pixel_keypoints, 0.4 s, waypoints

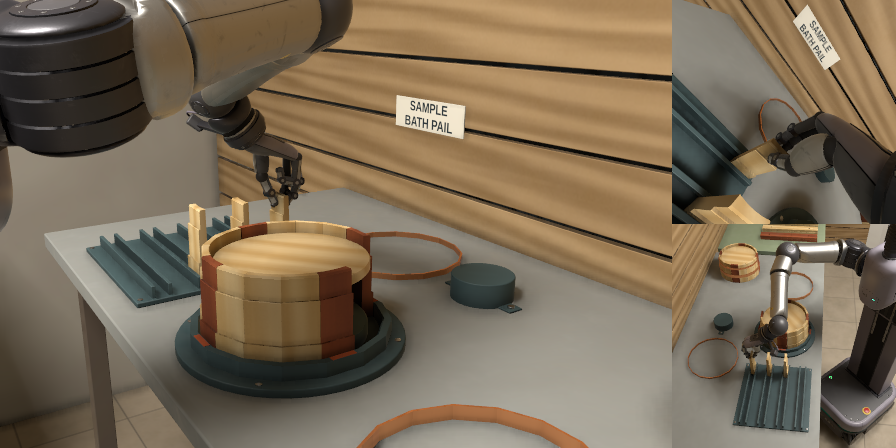R -87 -40 1069, 5 94 33, 84 -22 50, 4, tips 13 31 104, 20 47 106, 5 48 105, -8 34 51. Base. Camera 380, 0 -96 -29

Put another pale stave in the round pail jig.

R436291484437411485448408485t501511496i498493498m500494497r500501497 B500500500
